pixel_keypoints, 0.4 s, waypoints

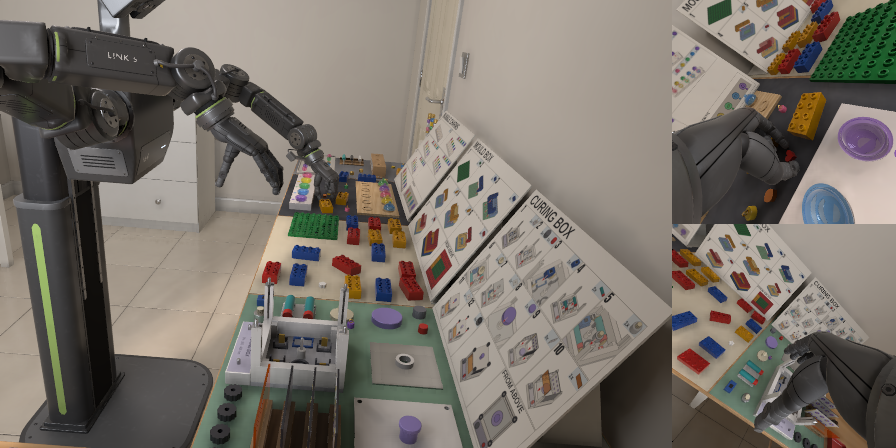R -151 -69 885, -8 93 37, 100 8 1, 81, tips 13 -10 103, 18 89 104, 3 90 105, -11 90 102, -24 88 86. L -33 -77 1569, -7 93 36, -89 -22 40, 11, tips 12 -23 104, 13 -56 105, 6 -36 62, -8 -34 56, -17 -33 50. Base. Camera 515, 8 -93 -36

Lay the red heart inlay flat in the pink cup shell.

R413335500383436500441443500 L491405500485461499492463501t500496500i500504500m500500499r500500500l500500500 B500500500
